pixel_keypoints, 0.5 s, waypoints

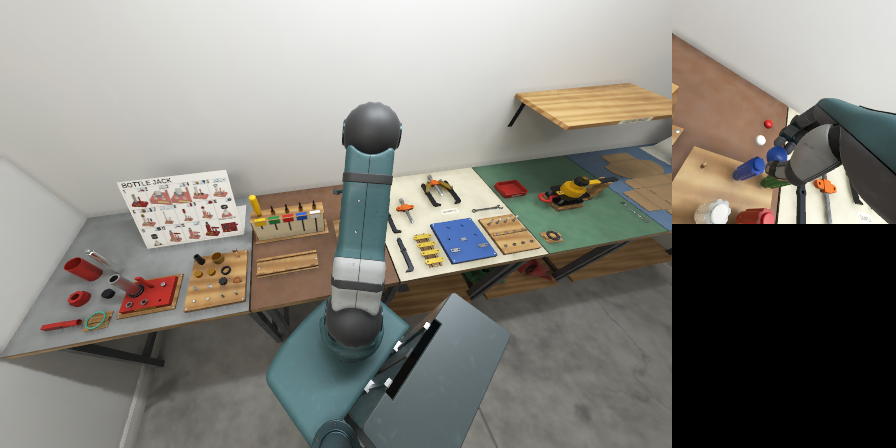R 81 -101 972, 0 62 79, 11 -78 61, 20, tips 15 30 125, 21 65 125, 4 65 125. Base. Head -46 52. Camera 866, 0 -62 -79

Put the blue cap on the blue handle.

R519445540516477541517471531t501508498i500494498m500497499 B500500500 E501500
